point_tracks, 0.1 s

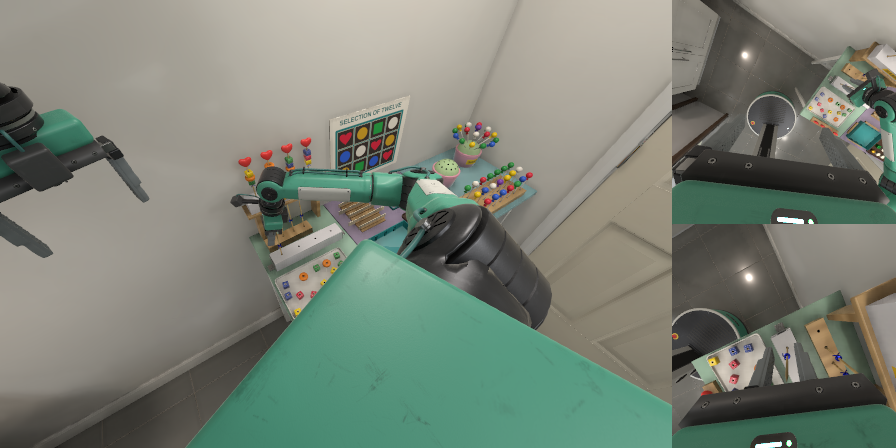R -205 41 794, -21 69 70, -29 -72 62, 30. L -323 -9 338, 0 66 75, 59 -60 53, 110. Camera 776, 0 -66 -75
0: (270.6, 208.4, 0.710)
1: (270.4, 242.4, 0.779)
2: (268.3, 230.3, 0.810)
10: (4.4, 132.6, 0.248)
11: (141.2, 190.1, 0.373)
12: (32.5, 248.2, 0.303)

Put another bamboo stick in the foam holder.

0: (266.3, 205.1, 0.697)
1: (265.0, 239.1, 0.767)
2: (265.9, 226.6, 0.800)
10: (4.4, 132.7, 0.248)
11: (141.4, 190.2, 0.372)
12: (32.6, 248.3, 0.303)
